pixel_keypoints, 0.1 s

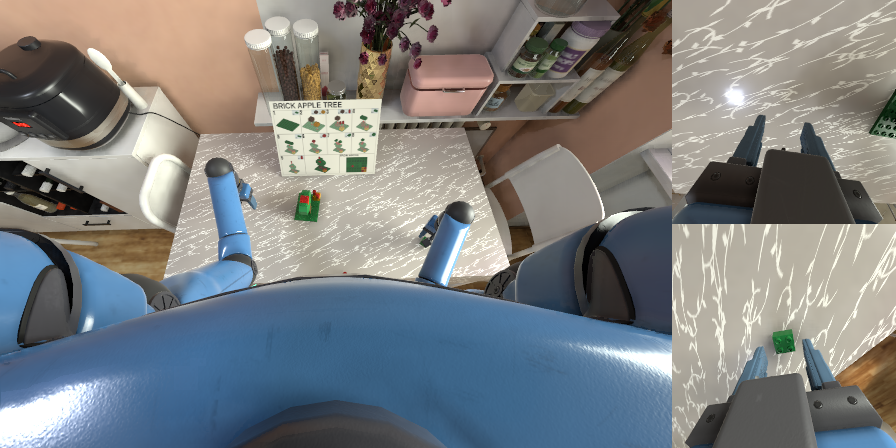R 354 57 850, 0 38 92, 77 59 -24, 52. L -352 -77 881, 0 38 92, 100 9 -3, 52. Base. Camera 857, 0 -38 -92

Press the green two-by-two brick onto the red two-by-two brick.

R605503501 L398445500419471500401468500 B500500500
